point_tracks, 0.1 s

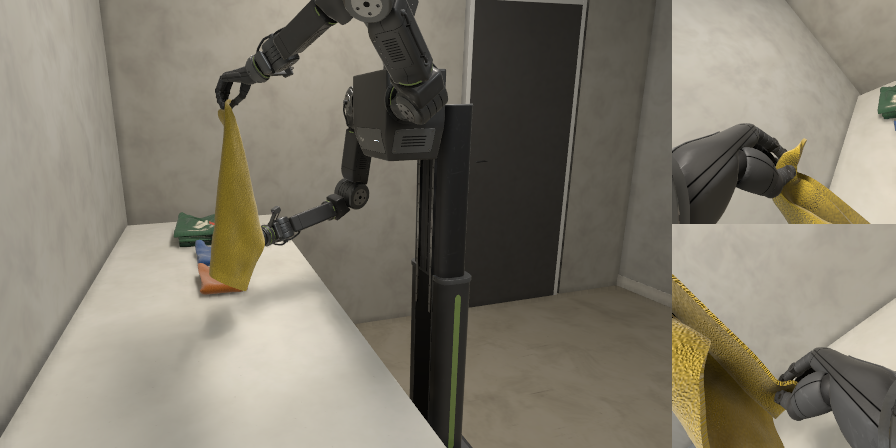R -264 61 1290, 3 30 -95, -100 3 -3, 0, tips 13 41 102, 18 50 105, 3 46 104, -10 42 103, -23 44 92. L -270 -299 1182, -37 84 39, 84 48 -25, 0, tips 17 -40 101, 18 -53 106, 2 -48 105, -11 -44 102, -23 -45 91. Base. Camera 1372, -2 -97 -24
0: (246.1, 231.1, 1.404)
1: (243.3, 244.8, 1.290)
2: (236.0, 245.0, 1.289)
3: (0.013, 0.041, 0.102)
4: (0.018, 0.050, 0.105)
5: (0.003, 0.046, 0.104)
6: (-0.010, 0.042, 0.103)
7: (-0.023, 0.044, 0.092)
10: (242.7, 59.1, 1.136)
11: (231.8, 107.1, 1.180)
12: (225.6, 103.7, 1.185)
13: (0.017, -0.040, 0.101)
14: (0.018, -0.053, 0.106)
15: (0.002, -0.048, 0.105)
16: (-0.011, -0.044, 0.102)
17: (-0.023, -0.045, 0.091)
base: (0.000, 0.000, 0.000)

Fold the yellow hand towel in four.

0: (246.2, 230.9, 1.404)
1: (243.4, 244.8, 1.290)
2: (236.2, 245.0, 1.289)
3: (0.019, 0.070, 0.080)
4: (0.016, 0.027, 0.094)
5: (0.004, 0.037, 0.099)
10: (242.9, 58.9, 1.135)
11: (232.0, 106.9, 1.179)
12: (225.9, 103.6, 1.184)
13: (0.019, -0.068, 0.082)
14: (0.016, -0.028, 0.095)
15: (0.004, -0.039, 0.100)
